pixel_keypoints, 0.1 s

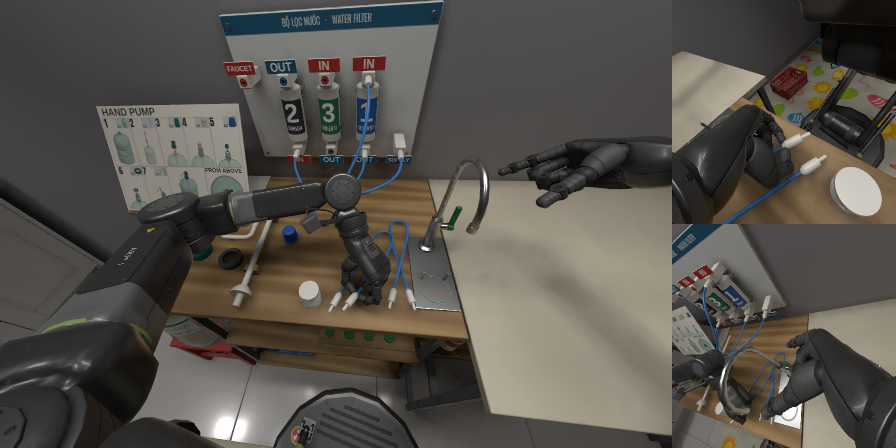R 293 -63 350, -82 39 41, 16 -54 83, 72, tips 15 -12 123, 15 106 124, 6 44 74, -10 40 66, -21 39 60. L 44 154 469, -19 84 51, -76 -45 46, 1, tips 17 -34 107, 19 -55 108, 6 -45 63, -10 -42 56, -22 -42 51. Base. Head 18 39. Camera 483, -6 -66 -75

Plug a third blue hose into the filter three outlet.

R788376500702456507672424495t500500500i500500500m500500500r500500500l500500500 L538549530520612519526617527t502488493i503512493m500500500r500500500l500500500 B500500500
